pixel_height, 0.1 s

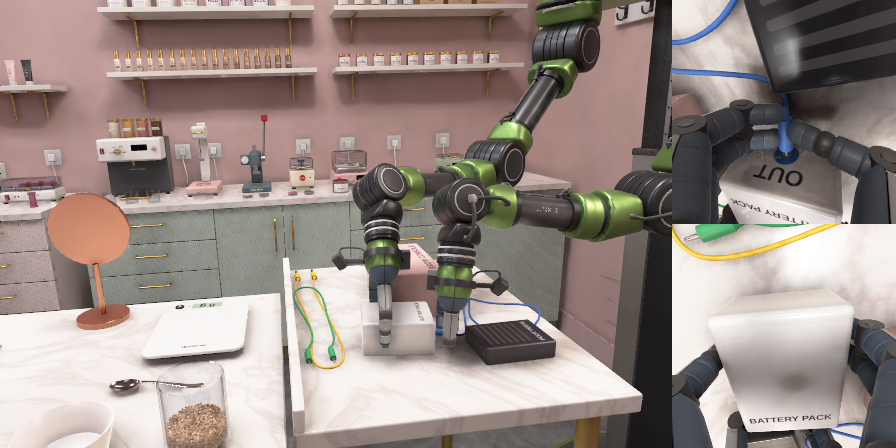R 68 363 745, -1 100 0, 2 0 100, 83, tips 0 -50 145, 12 50 147, -12 50 146. L 180 388 744, 0 95 31, -21 30 -93, 2, tips 0 11 126, 12 -9 130, -12 -9 131. Base. Camera 401, -1 24 97, 100 3 0

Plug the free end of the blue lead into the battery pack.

R386323037500500499485t500532495i500473497m500473498 L439333016500500501498t500490495i500511494m500511494 B500500500
